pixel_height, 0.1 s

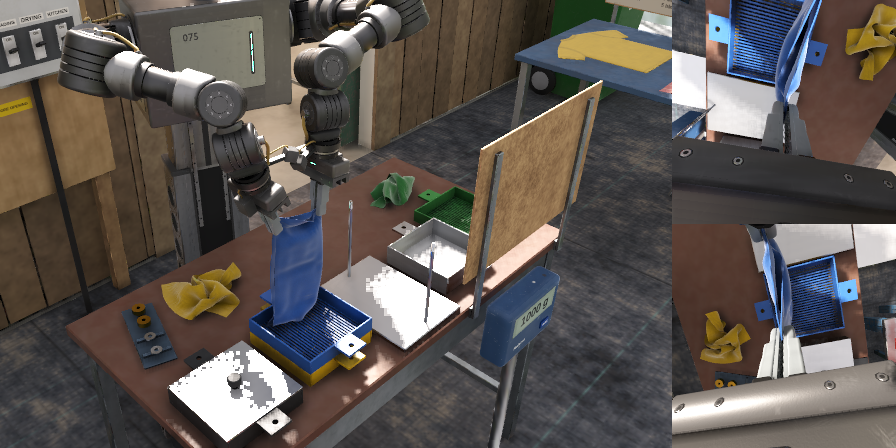R -113 750 1124, 24 94 25, 72 0 -69, 3. L -30 759 1207, -6 100 -6, -72 0 70, 4. Base. Camera 1049, 0 55 83, 100 -1 0

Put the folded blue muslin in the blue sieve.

R278235285500500500497 L322215276500500500496 B500500500
